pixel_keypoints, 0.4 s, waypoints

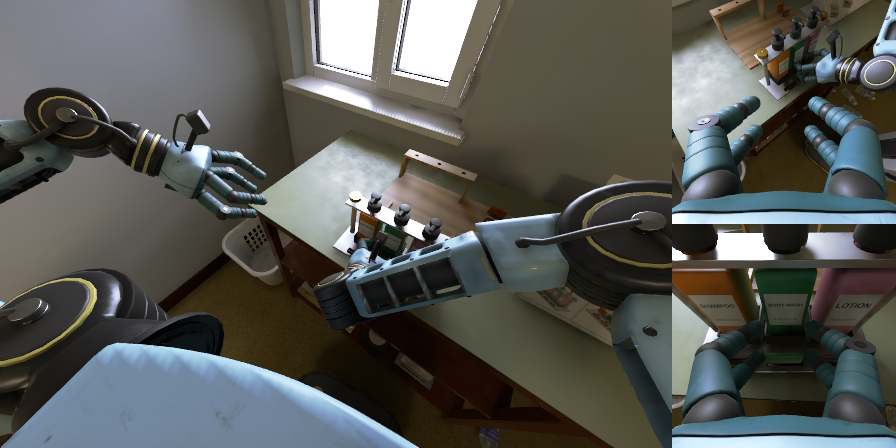R 112 73 540, 48 -19 86, 82 44 -36, 41, tips 18 -29 131, 19 29 131, -19 29 131, -19 -29 131. L -147 -56 409, 75 28 60, 22 75 -63, 49, tips 18 33 131, 19 -32 131, -19 -33 131, -19 33 131. Base. Camera 531, 0 -64 -77

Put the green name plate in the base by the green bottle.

R527575519534536517559558512t500500499i500500499m500494499r500507499 L340408500417474496418433504t500500499i500499499m500499500r500500500 B500500500
